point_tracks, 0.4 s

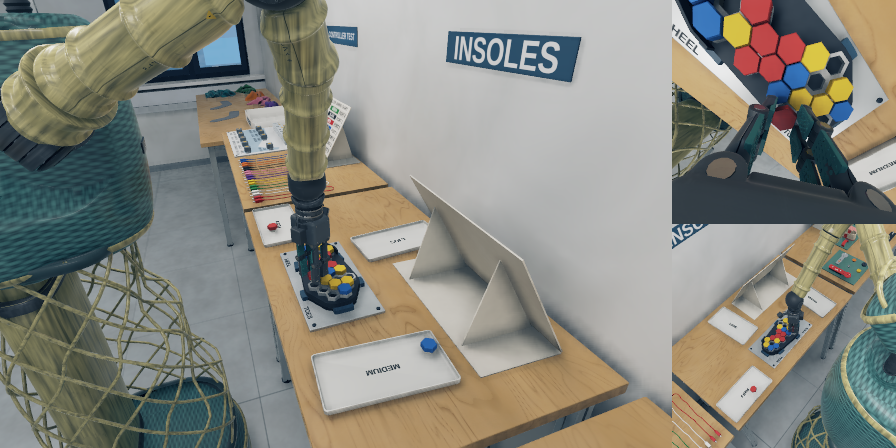R -55 110 975, 4 88 47, 74 29 -61, 29. Base. Camera 641, -4 -88 -47
0: (309.3, 224.8, 0.919)
1: (305.7, 264.3, 0.990)
2: (319.7, 271.3, 0.961)
base: (0.000, 0.000, 0.000)

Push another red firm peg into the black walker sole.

0: (309.7, 230.0, 0.926)
1: (307.7, 269.6, 0.993)
2: (318.5, 275.1, 0.971)
